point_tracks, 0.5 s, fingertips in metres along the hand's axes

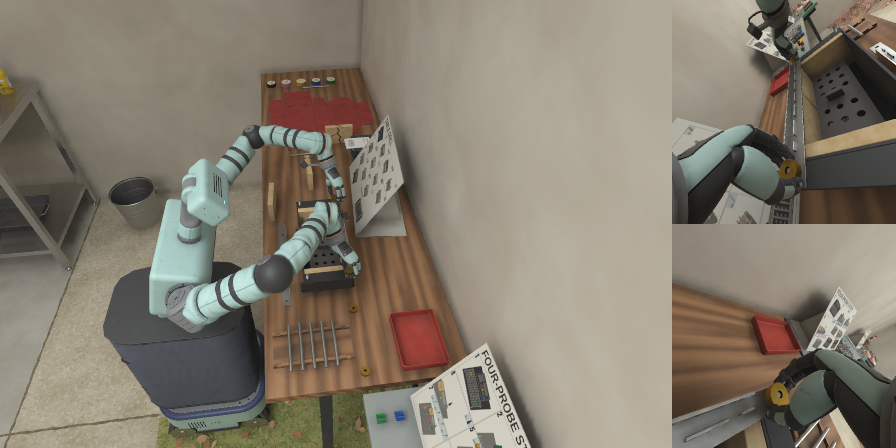R 42 144 1302, 0 70 72, 65 54 -53, 20, tips 11 22 104, 20 56 105, 6 55 104. L -3 -99 1536, 0 70 72, -65 -55 53, 20, tips 14 -24 104, 20 -56 105, 5 -57 105. Base. Camera 2026, 0 -70 -72
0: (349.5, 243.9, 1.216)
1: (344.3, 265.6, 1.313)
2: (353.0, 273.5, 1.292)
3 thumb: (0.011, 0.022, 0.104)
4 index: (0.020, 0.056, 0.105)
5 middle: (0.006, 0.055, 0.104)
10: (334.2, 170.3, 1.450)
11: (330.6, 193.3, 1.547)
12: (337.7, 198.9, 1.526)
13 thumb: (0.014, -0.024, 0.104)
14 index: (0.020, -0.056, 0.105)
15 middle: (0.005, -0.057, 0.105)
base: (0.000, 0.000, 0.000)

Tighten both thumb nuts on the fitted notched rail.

0: (350.2, 243.5, 1.216)
1: (342.2, 266.6, 1.309)
2: (355.8, 272.0, 1.294)
3 thumb: (0.012, 0.020, 0.104)
4 index: (0.020, 0.059, 0.105)
5 middle: (0.006, 0.058, 0.105)
10: (334.3, 170.2, 1.450)
11: (328.6, 194.1, 1.544)
12: (340.1, 198.0, 1.529)
13 thumb: (0.014, -0.020, 0.104)
14 index: (0.020, -0.059, 0.106)
15 middle: (0.005, -0.061, 0.105)
